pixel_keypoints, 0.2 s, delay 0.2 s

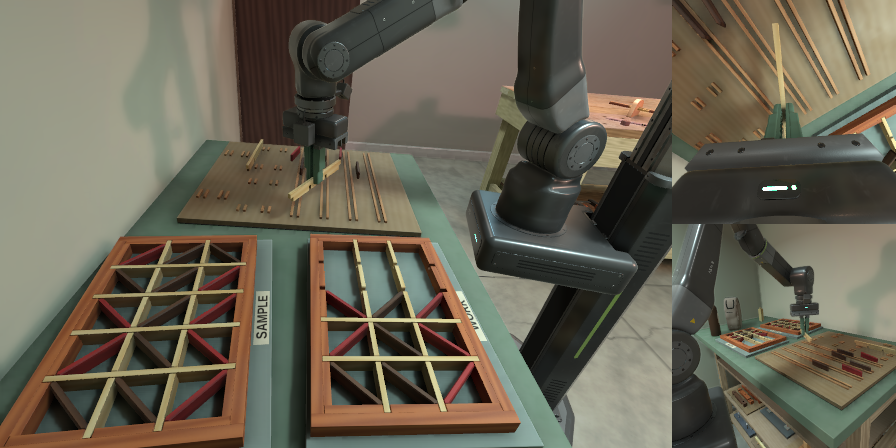R -41 -93 691, -4 83 56, 86 31 -40, 5. Camera 368, 8 -84 -53

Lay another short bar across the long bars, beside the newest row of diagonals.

R495359387491456400498461396
